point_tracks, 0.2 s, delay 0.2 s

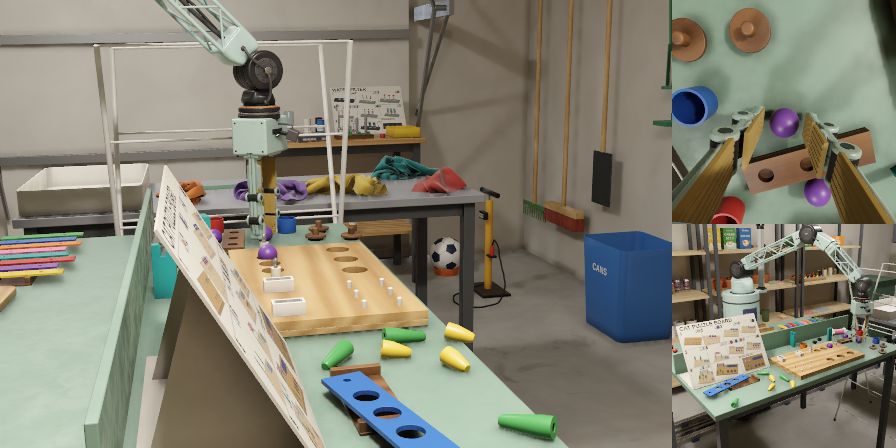R -159 4 1762, 2 98 20, -33 20 -92, 52. Base. Camera 396, -2 -98 -20
0: (260.9, 171.2, 1.737)
1: (269.6, 221.7, 1.795)
2: (256.4, 228.2, 1.729)
base: (0.000, 0.000, 0.000)

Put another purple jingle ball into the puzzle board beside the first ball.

0: (260.7, 171.4, 1.737)
1: (266.1, 223.7, 1.776)
2: (260.2, 226.6, 1.747)
